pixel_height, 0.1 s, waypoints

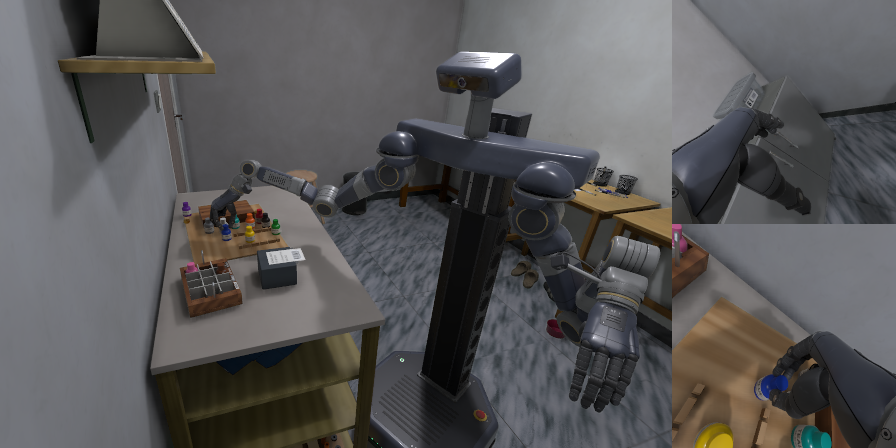R -399 613 1221, 0 100 0, -95 0 -32, 17, tips 15 27 124, 24 58 126, 7 61 125, -10 40 66, -22 39 60. L 443 508 453, -12 98 -16, 58 20 79, 96, tips 15 12 123, 21 -106 124, 4 -106 125, -13 -107 122, -28 -104 102. Base. Camera 680, 1 44 90, 100 -3 0

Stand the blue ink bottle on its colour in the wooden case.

R224224068500500500483t501509498i499498499m500496499r500500498l501501498 L580378172 B500499500
